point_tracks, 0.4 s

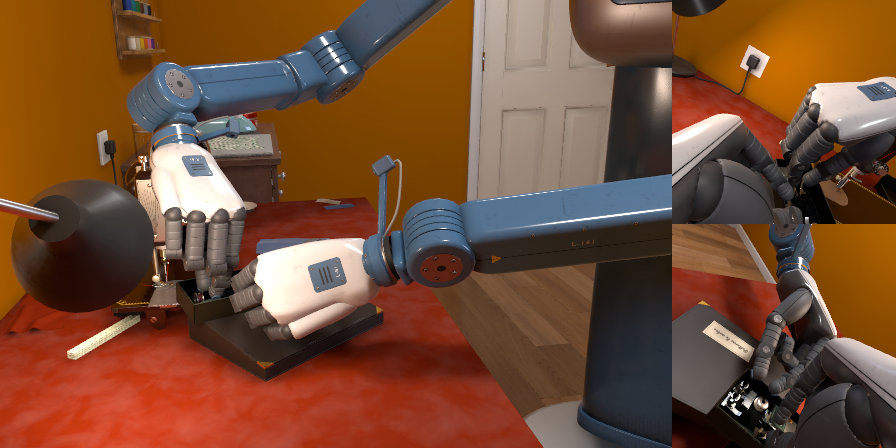R -179 83 864, -9 96 25, 61 25 -75, 0, tips 21 51 176, 23 82 178, 9 62 106, -14 57 94, -30 55 85. L -114 85 851, -53 23 82, 79 -20 57, 0, tips 21 -51 176, 22 -82 178, 9 -62 105, -14 -57 94, -30 -55 85. Camera 402, -2 -96 -28
0: (212.2, 198.9, 0.834)
1: (206.0, 278.9, 0.872)
2: (212.4, 283.4, 0.857)
3: (0.021, 0.051, 0.176)
4: (0.023, 0.082, 0.178)
5: (0.009, 0.062, 0.106)
6: (-0.014, 0.057, 0.094)
7: (-0.030, 0.055, 0.085)
10: (294.2, 268.8, 0.753)
11: (259.8, 281.8, 0.856)
12: (247.3, 285.5, 0.845)
13: (0.021, -0.051, 0.176)
14: (0.022, -0.082, 0.178)
15: (0.009, -0.062, 0.105)
16: (-0.014, -0.057, 0.094)
17: (-0.030, -0.055, 0.085)

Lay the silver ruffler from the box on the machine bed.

0: (211.3, 200.0, 0.839)
1: (205.2, 279.6, 0.876)
2: (211.5, 284.1, 0.861)
3: (0.021, 0.055, 0.177)
4: (0.023, 0.077, 0.178)
5: (0.008, 0.062, 0.106)
7: (-0.029, 0.055, 0.085)
10: (294.3, 270.1, 0.753)
11: (260.1, 283.1, 0.857)
12: (247.6, 286.9, 0.845)
13: (0.020, -0.050, 0.177)
14: (0.022, -0.083, 0.178)
16: (-0.014, -0.057, 0.093)
17: (-0.030, -0.056, 0.084)
